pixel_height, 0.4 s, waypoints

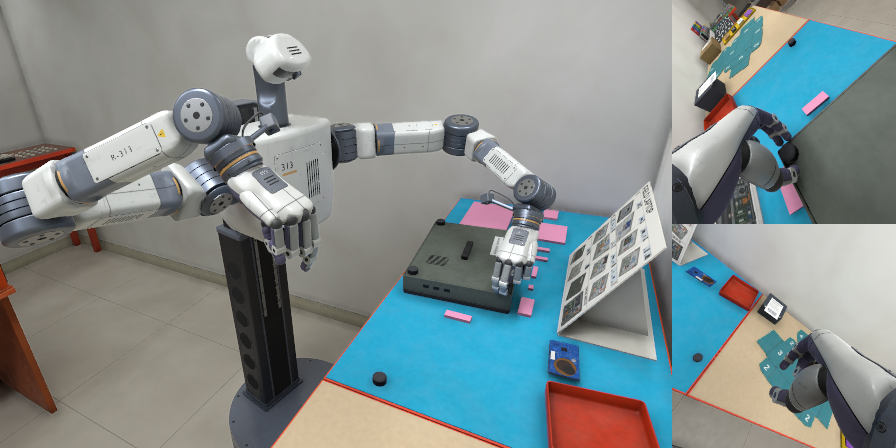R -76 292 531, 0 100 0, 86 0 -51, 15, tips 15 25 125, 15 68 125, 6 43 74, -10 41 66, -22 39 60. L 368 559 852, 0 100 1, 58 -1 81, 36, tips 15 -21 124, 24 -72 125, 7 -72 125, -10 -41 65, -21 -39 59. Base. Camera 628, -2 41 91, 100 5 0

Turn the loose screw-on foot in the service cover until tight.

R292258337500500500499t500501500i500500500m500500500r500500500l500500500 L503283069499426500500t500500500i500499500m500500500r500501500l500500500 B500500500
